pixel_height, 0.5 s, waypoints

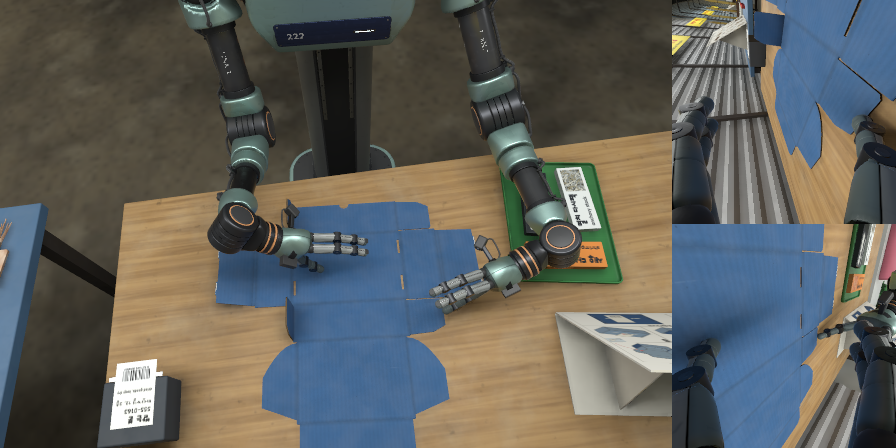R -41 849 340, 76 65 0, 65 -76 2, 126, tips 0 -72 147, 12 74 147, -12 74 147. L 165 837 239, -88 30 -37, 28 95 11, 126, tips 0 76 145, 12 -74 147, -12 -74 147. Base. Camera 922, -5 90 44, 100 5 0

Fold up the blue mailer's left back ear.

R336260054502501495500t500472483i500500500m500500500 L425302123513500473496t500497501 B500500500
